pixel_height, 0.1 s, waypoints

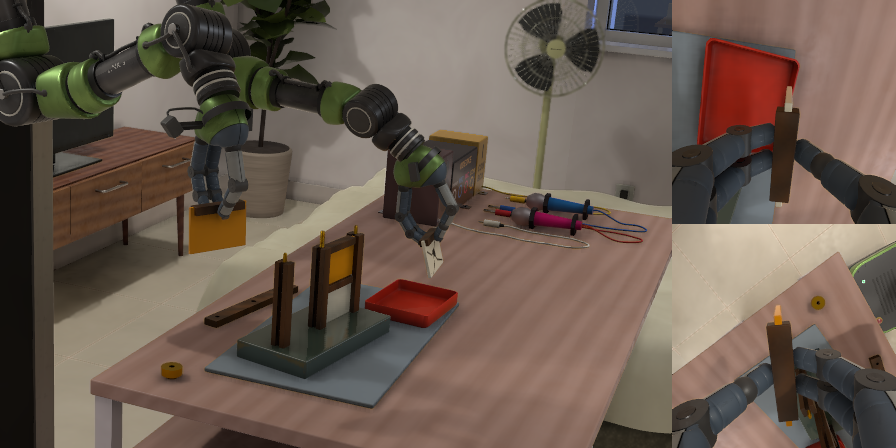R -134 417 1478, 0 100 0, -61 0 79, 11, tips 0 -14 144, 12 14 146, -12 14 146. L 196 548 1843, 23 97 -8, 92 -24 -32, 11, tips 0 14 144, 12 -14 146, -12 -14 147. Base. Camera 700, 2 28 96, 100 -6 0

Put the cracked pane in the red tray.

R218205283500499500489t500510496i500490496m500491496 L429251118502504503489t500489496i500509496m500510497 B500499500
